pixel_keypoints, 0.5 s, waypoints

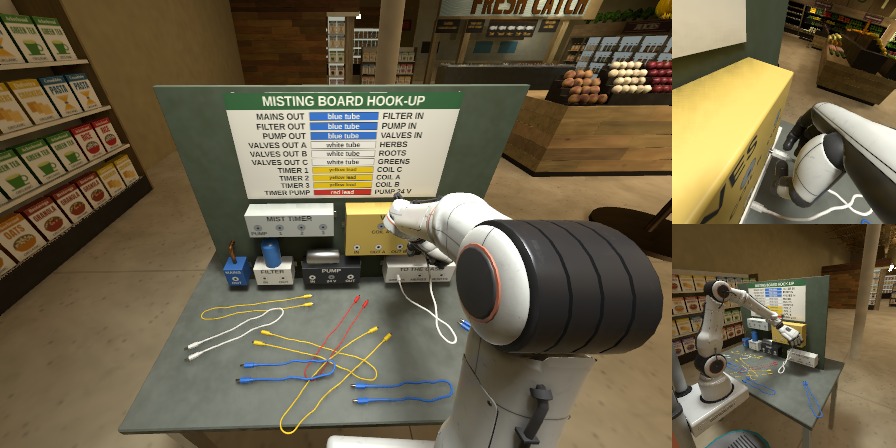R 300 105 838, -1 54 84, 100 -2 2, 9, tips 24 45 154, 25 89 157, 9 62 105, -14 57 94, -30 56 84. Base. Camera 1584, 0 -81 -59

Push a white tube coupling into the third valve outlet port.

R598518500583544500589544500t500504500i501492500m500500500r500500500l500500499 B500500500
